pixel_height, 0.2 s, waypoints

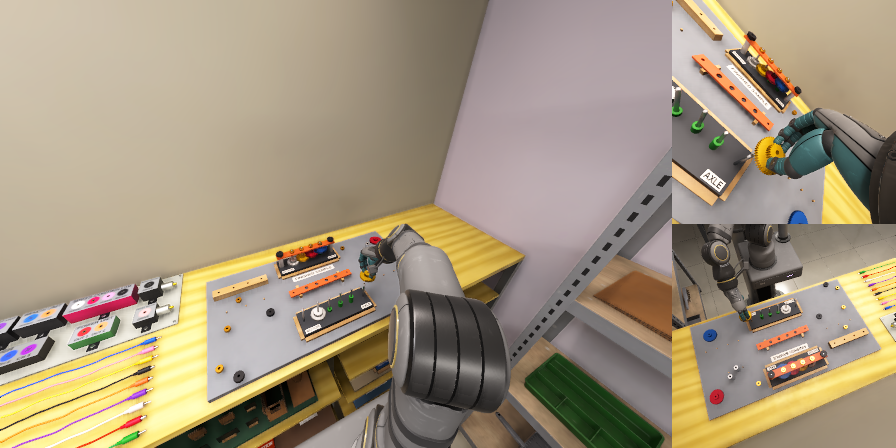R 99 500 492, 0 100 0, -44 0 90, 16, tips 13 23 105, 20 52 105, 6 51 105. Base. Camera 625, 0 55 83, 100 0 0

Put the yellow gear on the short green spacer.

R353277125500500500486t500507498i500499500m500495498 B500500500
